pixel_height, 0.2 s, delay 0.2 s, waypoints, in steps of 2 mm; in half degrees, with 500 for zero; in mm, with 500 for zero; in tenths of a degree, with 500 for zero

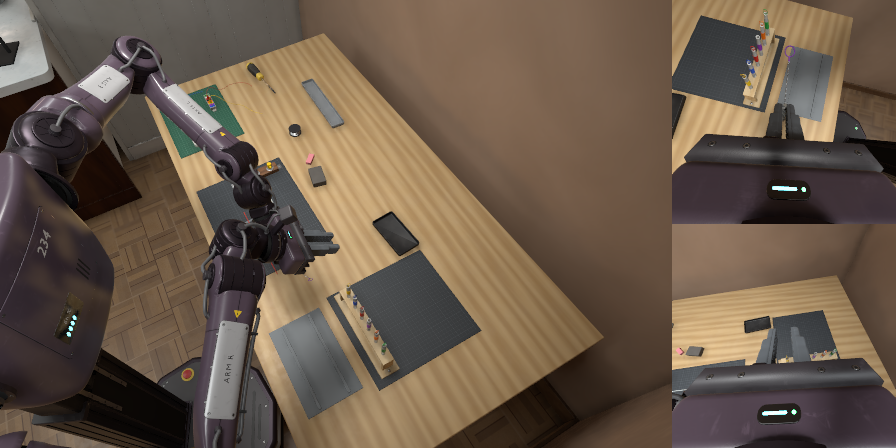R -47 739 447, 75 57 33, 40 0 -92, 19. L -136 906 483, 39 78 -50, -79 0 -62, 5. Base. Camera 1905, -4 83 55, 100 5 0

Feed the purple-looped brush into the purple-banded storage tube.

R329242583499500501500 L295267500500500500501 B504449531
